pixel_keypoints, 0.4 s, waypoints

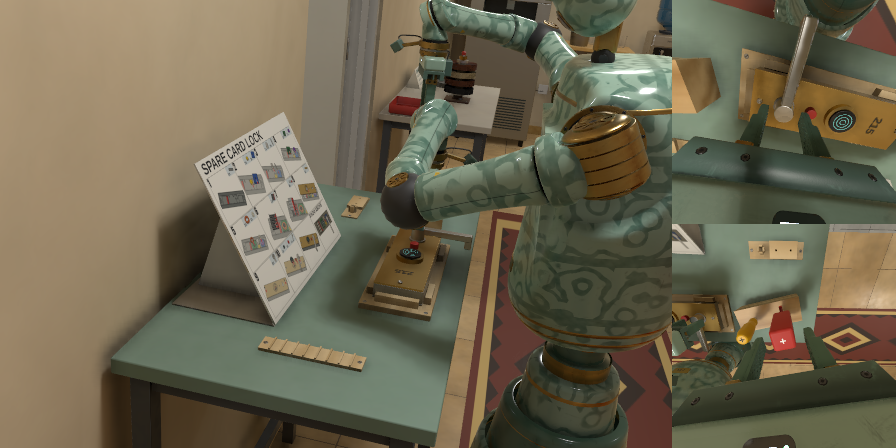R 211 -273 1639, -8 92 37, 1 -37 93, 54. L 177 -9 1454, -8 92 38, -24 35 -91, 43. Base. Camera 613, 8 -92 -37

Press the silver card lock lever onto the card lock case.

R595247500 L590422505580511505584496505 B500500500
